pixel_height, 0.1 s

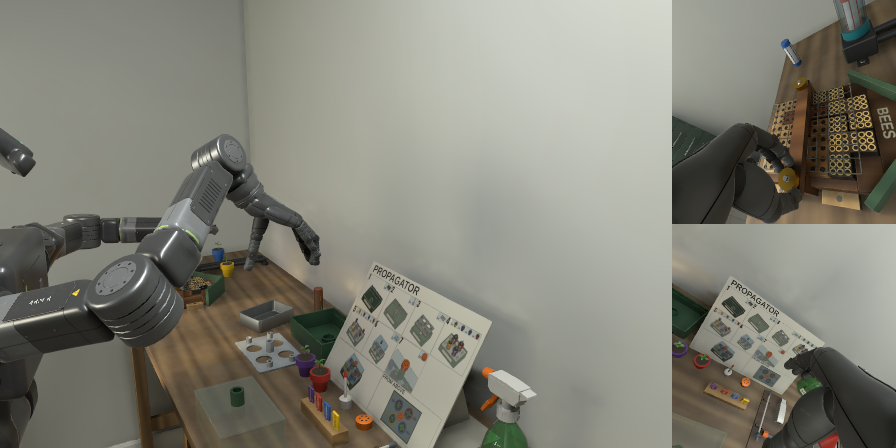R -107 331 1022, 0 100 0, 93 0 37, 96, tips 15 -12 123, 21 106 124, 4 106 125, -13 107 122, -28 104 102. L -501 629 1706, 1 100 0, 86 0 -51, 27, tips 15 -26 124, 24 -67 126, 6 -68 125, -10 -40 66, -21 -39 60. Base. Camera 713, 0 25 97, 100 1 0

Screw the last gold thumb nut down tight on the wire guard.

R280259382500500500500t500500500 L177284084499505501491t500496500i500506500m500505500r500500500l500500500 B500500500
